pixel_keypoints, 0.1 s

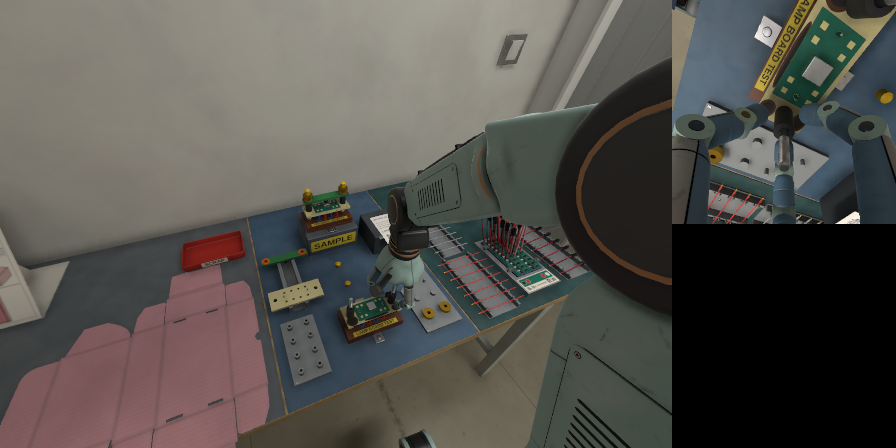R 129 161 618, 0 75 67, -36 -62 70, 31, tips 0 -24 146, 20 12 147, -20 12 147. Base. Camera 611, 0 -75 -66

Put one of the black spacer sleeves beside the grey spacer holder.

R564553502560616506551593498t500504500i496498500m504498500 B500500500
